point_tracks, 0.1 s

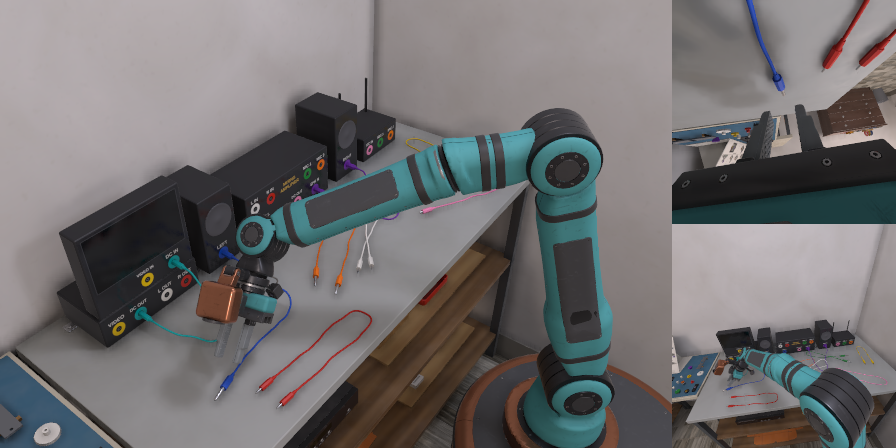R -199 241 1161, -27 96 -10, 92 23 -33, 29. Camera 955, -2 -80 -60
0: (246.6, 290.3, 1.172)
1: (217.0, 348.8, 1.169)
2: (239.4, 356.5, 1.153)

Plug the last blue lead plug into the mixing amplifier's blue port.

0: (246.0, 292.8, 1.174)
1: (216.5, 351.3, 1.170)
2: (238.9, 359.0, 1.154)
